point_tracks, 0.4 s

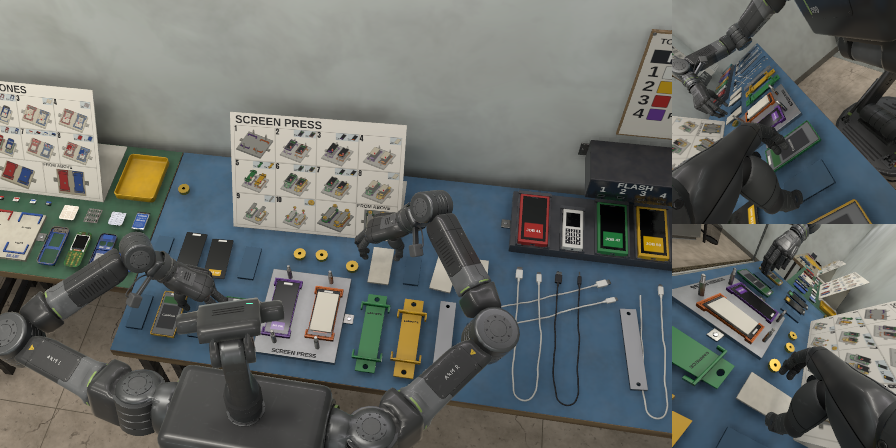R 106 72 1861, 3 57 82, -98 -13 13, 57, tips 15 11 125, 24 83 126, 6 83 125, -10 40 66, -22 39 60. L -305 194 1808, 8 57 82, -98 -11 17, 61, tips 15 -9 125, 23 -84 125, 6 -85 126, -10 -40 66, -21 -39 59. Base. Camera 1635, -6 -57 -82
0: (380.8, 224.4, 1.762)
1: (396.3, 255.8, 1.856)
2: (363.9, 251.2, 1.866)
3: (0.015, 0.011, 0.125)
4: (0.024, 0.083, 0.126)
5: (0.006, 0.083, 0.125)
6: (-0.010, 0.040, 0.066)
7: (-0.022, 0.039, 0.060)
10: (189.3, 281.2, 1.710)
11: (184.6, 305.8, 1.815)
12: (218.2, 310.2, 1.801)
13: (0.015, -0.009, 0.125)
14: (0.023, -0.084, 0.125)
15: (0.006, -0.085, 0.126)
16: (-0.010, -0.040, 0.066)
17: (-0.021, -0.039, 0.059)
base: (0.000, 0.000, 0.000)

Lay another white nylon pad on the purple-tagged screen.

0: (381.3, 227.4, 1.774)
1: (397.1, 258.2, 1.867)
2: (364.8, 253.7, 1.878)
3: (0.016, 0.010, 0.125)
4: (0.023, 0.083, 0.126)
5: (0.006, 0.082, 0.125)
7: (-0.021, 0.039, 0.059)
10: (189.2, 281.4, 1.709)
11: (184.6, 306.0, 1.814)
12: (218.1, 310.4, 1.801)
15: (0.006, -0.086, 0.126)
